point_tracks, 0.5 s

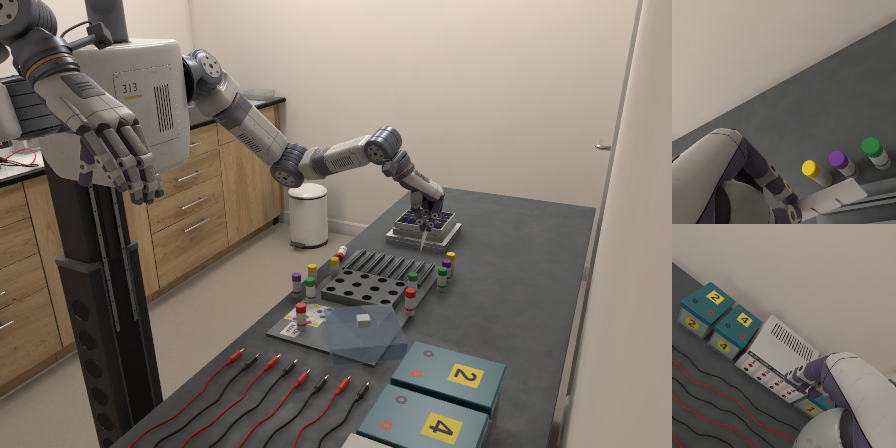R -273 -51 684, 1 92 38, 89 16 -42, 96, tips 15 -12 123, 21 106 124, 4 106 125, -13 107 122, -28 104 102. L 218 5 1316, 4 92 39, -99 -2 13, 0, tips 15 -40 124, 17 -52 126, 7 -44 66, -10 -41 58, -21 -40 53. Base. Camera 632, -1 -92 -38
0: (99.7, 84.5, 0.638)
1: (84.5, 176.6, 0.709)
2: (151.6, 188.6, 0.660)
3: (0.015, -0.012, 0.123)
4: (0.021, 0.106, 0.124)
5: (0.004, 0.106, 0.125)
6: (-0.013, 0.107, 0.122)
7: (-0.028, 0.104, 0.102)
10: (426.9, 177.5, 1.269)
11: (421.3, 224.9, 1.317)
12: (429.7, 225.0, 1.315)
13: (0.015, -0.040, 0.124)
14: (0.017, -0.052, 0.126)
15: (0.007, -0.044, 0.066)
16: (-0.010, -0.041, 0.058)
17: (-0.021, -0.040, 0.053)
base: (0.000, 0.000, 0.000)

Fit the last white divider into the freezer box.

0: (99.7, 84.4, 0.638)
1: (84.5, 176.5, 0.709)
2: (151.6, 188.4, 0.660)
10: (425.0, 170.4, 1.309)
11: (420.7, 216.8, 1.357)
12: (428.2, 215.6, 1.361)
13: (0.016, -0.049, 0.122)
14: (0.018, -0.043, 0.122)
15: (0.007, -0.044, 0.063)
16: (-0.010, -0.042, 0.056)
17: (-0.021, -0.041, 0.051)
